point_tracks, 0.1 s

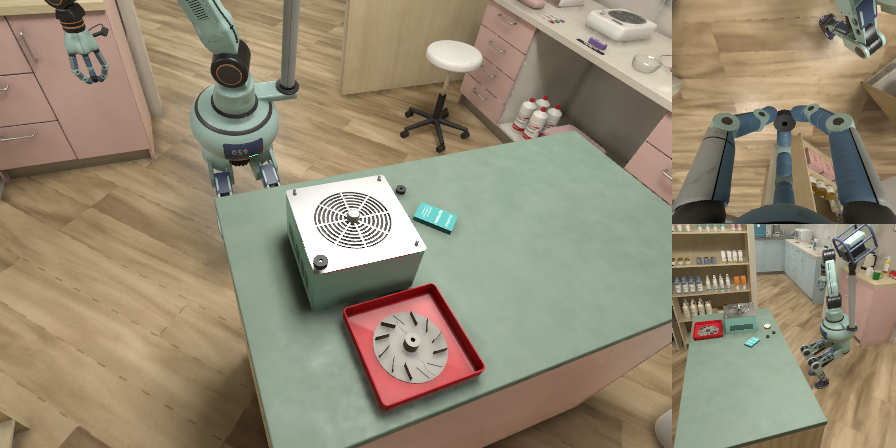R -773 -468 1281, -7 67 74, 52 66 -55, 19, tips 0 -17 146, 16 9 146, -15 9 146. Base. Camera 1560, 7 -67 -74
0: (77.9, 38.3, 1.192)
1: (91.8, 73.5, 1.291)
2: (94.1, 79.1, 1.270)
3: (0.000, -0.017, 0.146)
4: (0.016, 0.009, 0.146)
5: (-0.015, 0.009, 0.146)
base: (0.000, 0.000, 0.000)

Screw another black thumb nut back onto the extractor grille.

0: (75.1, 31.3, 1.178)
1: (89.9, 68.7, 1.272)
2: (91.2, 72.0, 1.259)
3: (0.000, -0.006, 0.140)
4: (0.000, 0.001, 0.137)
5: (0.001, -0.001, 0.137)
